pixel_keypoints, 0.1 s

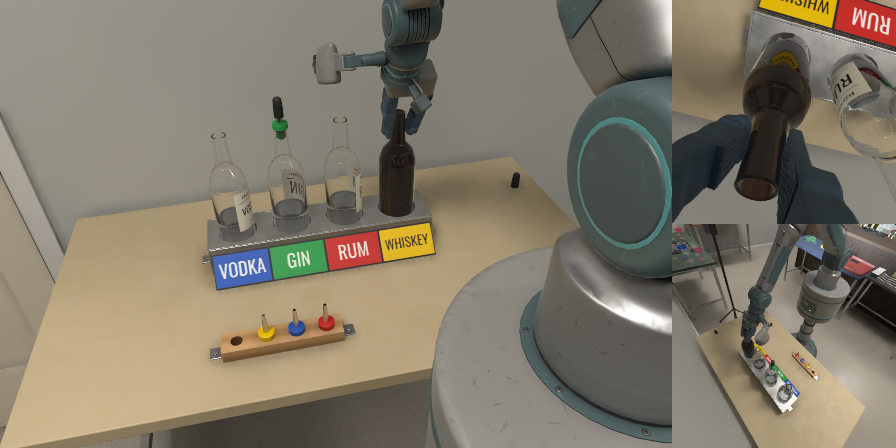R 105 -183 1020, -4 53 85, -99 12 -11, 27. Base. Camera 717, -5 -80 -60

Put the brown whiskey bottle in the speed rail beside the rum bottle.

R562286500569355501537359499 B500500500
